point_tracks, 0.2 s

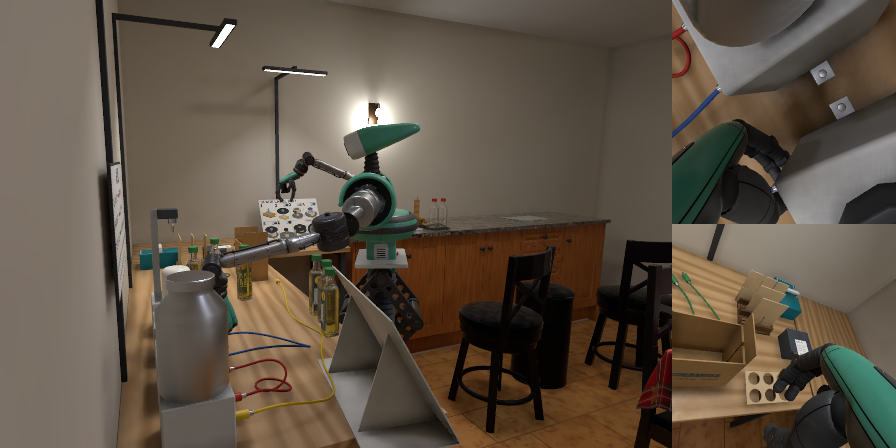R -239 -119 2116, -1 99 15, -99 -3 15, 32, tips 14 23 124, 24 70 125, 6 70 126, -10 40 66, -22 39 59. L -345 312 1230, -30 61 73, -45 -77 46, 9, tips 11 -38 123, 23 -62 126, 5 -62 125, -10 -43 56, -22 -42 51. Base. Camera 547, 1 -99 -15
0: (285.3, 173.1, 2.099)
1: (290.6, 198.3, 2.113)
2: (280.2, 198.1, 2.120)
3: (0.014, 0.023, 0.124)
4: (0.024, 0.070, 0.125)
5: (0.006, 0.070, 0.126)
6: (-0.010, 0.040, 0.066)
7: (-0.022, 0.039, 0.059)
10: (215.8, 314.9, 1.142)
11: (209.8, 329.8, 1.237)
12: (213.2, 339.1, 1.224)
13: (0.011, -0.038, 0.123)
14: (0.023, -0.062, 0.126)
15: (0.005, -0.062, 0.125)
16: (-0.010, -0.043, 0.056)
17: (-0.022, -0.042, 0.051)
base: (0.000, 0.000, 0.000)

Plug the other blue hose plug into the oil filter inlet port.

0: (284.3, 173.3, 2.098)
1: (289.7, 198.6, 2.112)
2: (279.2, 198.3, 2.119)
3: (0.015, 0.023, 0.124)
7: (-0.021, 0.040, 0.058)
10: (211.7, 314.2, 1.138)
11: (205.7, 330.5, 1.230)
12: (207.9, 336.9, 1.221)
13: (0.019, -0.069, 0.107)
14: (0.021, -0.042, 0.118)
15: (0.005, -0.043, 0.116)
